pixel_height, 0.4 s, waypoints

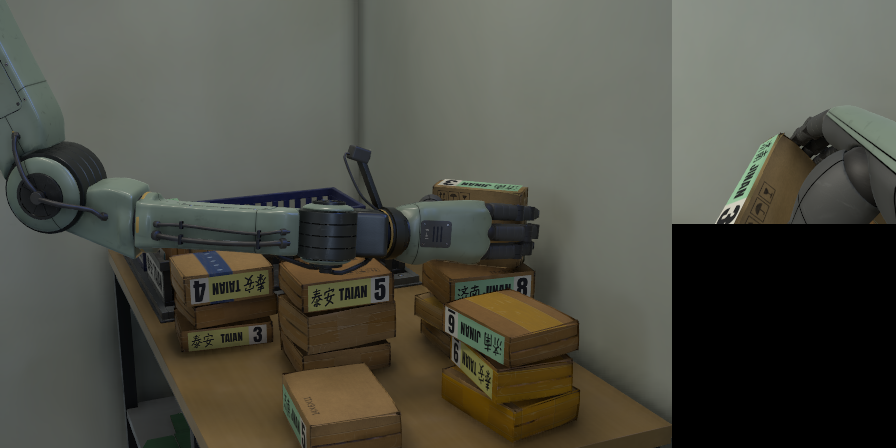R 191 333 1209, 39 18 90, 92 0 -40, 115, tips 20 -16 145, 28 133 144, 5 130 149, -16 130 144. Base. Camera 521, 0 27 96, 100 1 0

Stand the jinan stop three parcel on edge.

R476212190501500500500t502492495i500507494m500508494r500507495 B500500500
